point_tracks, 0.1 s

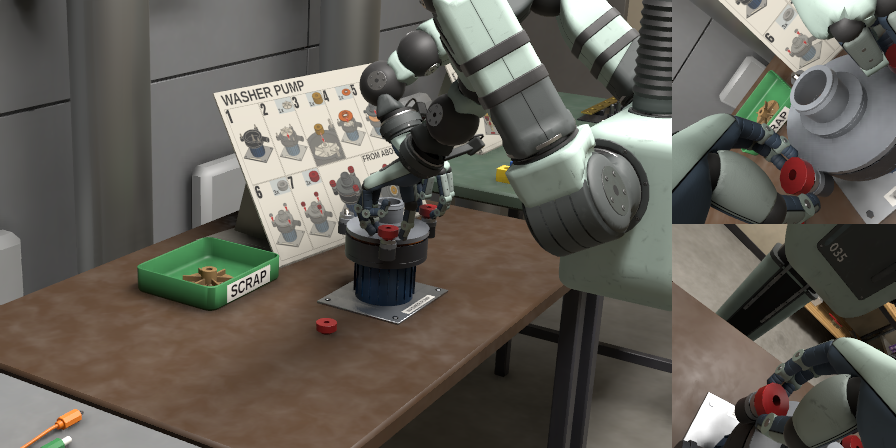R 141 -24 1699, -2 95 32, 67 25 -70, 20, tips 9 22 104, 20 55 105, 6 56 105, -9 36 47. L 75 7 1597, -2 95 31, 85 18 -49, 33, tips 13 -16 105, 20 -62 106, 6 -62 105, -9 -34 55. Base. Camera 643, 3 -95 -32
0: (431.9, 129.9, 1.660)
1: (418.4, 203.7, 1.713)
2: (437.7, 210.2, 1.685)
3: (0.009, 0.022, 0.104)
4: (0.020, 0.055, 0.105)
5: (0.006, 0.056, 0.105)
6: (-0.009, 0.036, 0.047)
10: (390.6, 146.4, 1.559)
11: (403.7, 231.6, 1.583)
12: (371.1, 224.7, 1.610)
13: (0.013, -0.016, 0.105)
14: (0.020, -0.062, 0.106)
15: (0.006, -0.062, 0.105)
16: (-0.009, -0.034, 0.055)
base: (0.000, 0.000, 0.000)

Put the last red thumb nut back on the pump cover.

0: (432.4, 129.6, 1.661)
1: (422.6, 204.5, 1.708)
2: (434.6, 208.6, 1.690)
3: (0.024, 0.052, 0.091)
4: (0.017, 0.041, 0.100)
5: (0.004, 0.041, 0.098)
10: (390.9, 146.2, 1.559)
11: (404.4, 231.6, 1.583)
12: (370.9, 224.5, 1.610)
14: (0.020, -0.063, 0.106)
15: (0.006, -0.063, 0.105)
